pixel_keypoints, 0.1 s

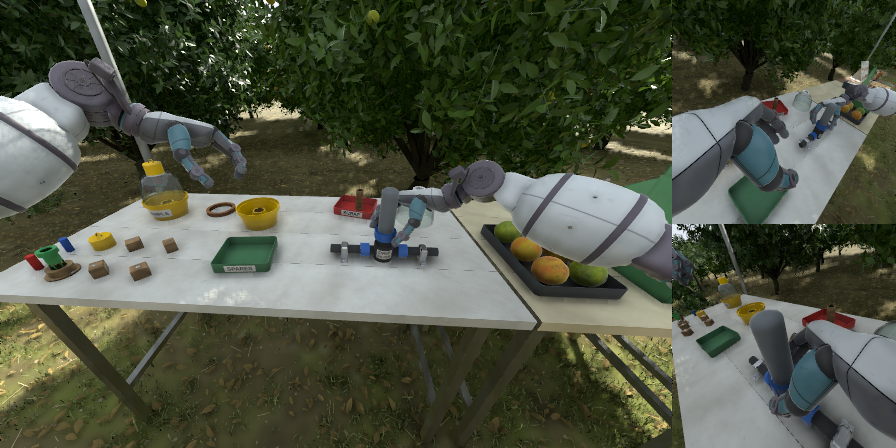R 138 21 629, -59 79 13, -44 -46 77, 66, tips 21 14 153, 34 101 154, 9 101 154. L -249 -110 509, 58 81 7, -52 43 -74, 60, tips 21 -18 153, 34 -98 154, 9 -98 154. Base. Head -1 30. Camera 421, 0 -86 -51

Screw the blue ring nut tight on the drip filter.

R569452533562518518537502488t500500500i500500500m500500500 L353356501368433495403417505t500501500i500500500 B500500500 E501500
